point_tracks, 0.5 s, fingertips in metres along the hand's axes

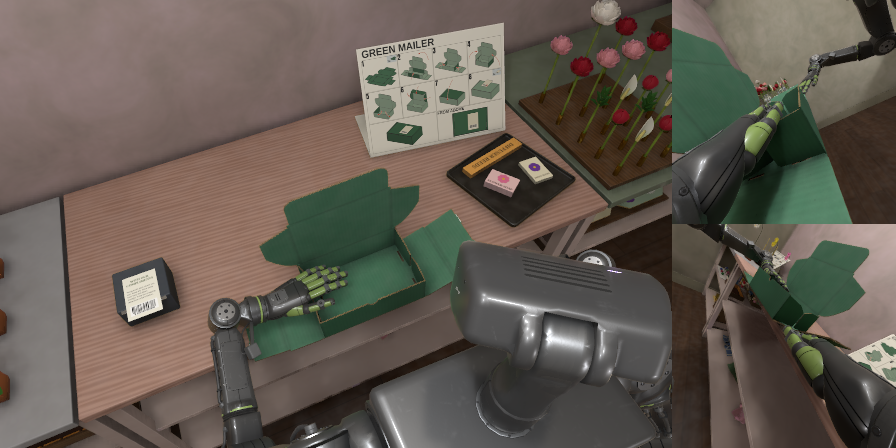R 372 154 1089, -28 49 82, -92 -38 -9, 27, tips 55 104 75, 26 140 101, 4 152 104, -18 145 98, -39 121 87. L -35 200 1073, 63 36 69, -66 71 24, 29, tips 53 -105 74, 27 -143 97, 5 -153 102, -17 -145 97, -41 -123 85. Base. Camera 1806, -6 -60 -80
0: (525.9, 267.9, 0.990)
1: (503.1, 292.8, 1.091)
2: (485.0, 285.3, 1.087)
3 thumb: (0.055, 0.104, 0.075)
4 index: (0.026, 0.140, 0.101)
5 middle: (0.004, 0.152, 0.104)
6 ring: (-0.018, 0.145, 0.098)
7 little: (-0.039, 0.121, 0.087)
10: (282.9, 296.7, 0.991)
11: (312.9, 316.9, 1.079)
12: (326.7, 302.8, 1.067)
13 thumb: (0.053, -0.105, 0.074)
14 index: (0.027, -0.143, 0.097)
15 middle: (0.005, -0.153, 0.102)
16 ring: (-0.017, -0.145, 0.097)
17 little: (-0.041, -0.123, 0.085)
base: (0.000, 0.000, 0.000)

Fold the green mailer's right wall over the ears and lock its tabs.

0: (502.9, 242.2, 0.938)
1: (493.1, 273.2, 1.035)
2: (471.4, 271.1, 1.033)
4 index: (0.026, 0.143, 0.097)
5 middle: (0.004, 0.154, 0.101)
7 little: (-0.040, 0.123, 0.084)
10: (284.5, 298.5, 1.000)
11: (314.4, 319.8, 1.085)
12: (328.1, 305.7, 1.074)
13 thumb: (0.051, -0.105, 0.075)
14 index: (0.027, -0.144, 0.096)
15 middle: (0.004, -0.154, 0.102)
17 little: (-0.041, -0.120, 0.088)
